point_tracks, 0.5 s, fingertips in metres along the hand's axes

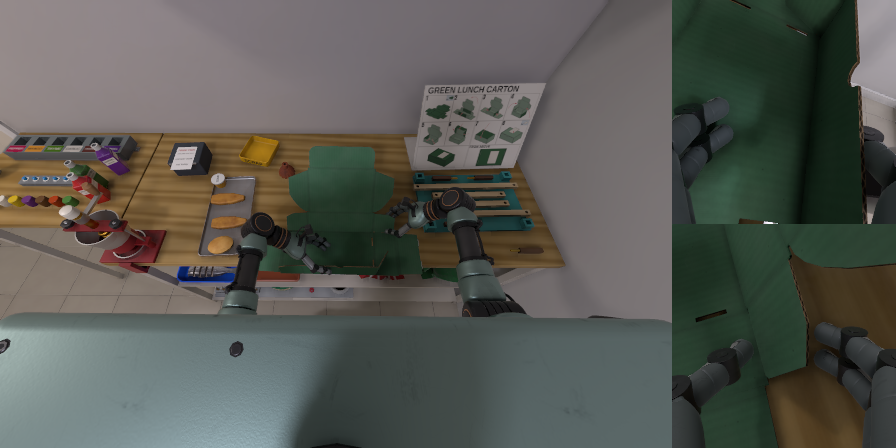R 189 -4 826, -60 22 77, 28 -85 46, 47, tips 0 -33 146, 12 31 147, -12 32 147. L -33 107 759, 76 41 51, 11 69 -72, 83, tips 0 51 146, 12 -50 147, -12 -48 147. Base. Head 1 62. Camera 760, 0 -47 -88
0: (419.6, 213.1, 0.733)
1: (387.9, 230.3, 0.810)
2: (391.1, 214.0, 0.841)
3 thumb: (0.000, -0.033, 0.146)
4 index: (0.012, 0.031, 0.147)
5 middle: (-0.012, 0.032, 0.147)
10: (292.8, 243.0, 0.698)
11: (326.1, 270.0, 0.722)
12: (323.5, 244.5, 0.796)
13 thumb: (0.000, 0.051, 0.146)
14 index: (0.012, -0.050, 0.147)
15 middle: (-0.012, -0.048, 0.147)
base: (0.000, 0.000, 0.000)
head: (0.010, 1.080)

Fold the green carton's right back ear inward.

0: (415.5, 222.5, 0.685)
1: (382.2, 240.5, 0.760)
2: (385.0, 222.5, 0.791)
4 index: (0.012, 0.032, 0.147)
10: (293.6, 244.9, 0.708)
11: (326.3, 272.9, 0.727)
12: (323.7, 246.9, 0.807)
13 thumb: (0.000, 0.047, 0.145)
15 middle: (-0.012, -0.065, 0.146)
